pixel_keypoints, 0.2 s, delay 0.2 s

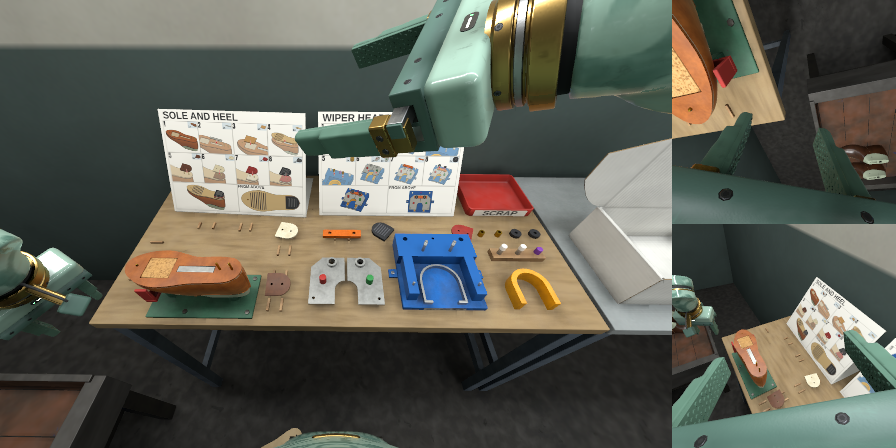R 6 -116 239, -79 -10 61, 40 -83 38, 110. L -439 144 446, -23 53 81, -48 67 -57, 60. Base. Head 0 49. Camera 1421, 0 -66 -75

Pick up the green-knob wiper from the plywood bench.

R660248501 L258539593283588618316564559 B500500500
